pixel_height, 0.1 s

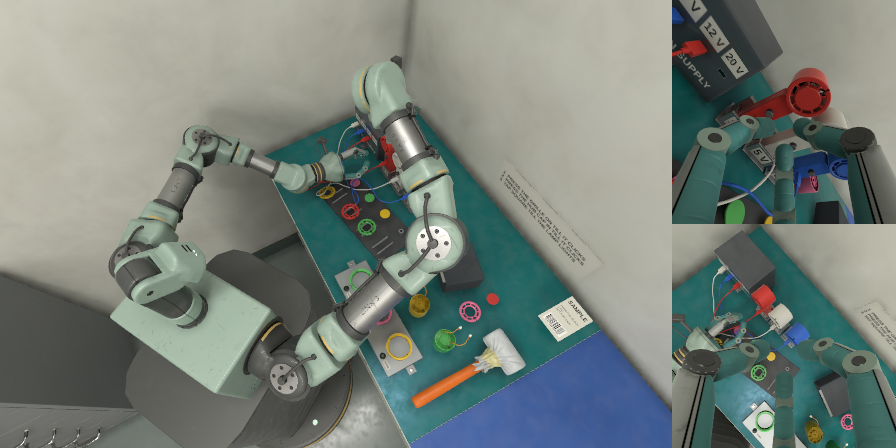R 87 673 617, 22 86 47, 74 17 -65, 30, tips 0 -23 146, 19 11 146, -20 12 146. L 8 973 744, 87 22 44, 20 -98 9, 21, tips 0 18 147, 16 -9 146, -16 -9 147. Base. Camera 1116, -7 88 46, 100 8 0

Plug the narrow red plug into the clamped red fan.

R396120443500500500501t500500500i499500500m500501500 L354153180498500503499i500499500m500500500 B500500500
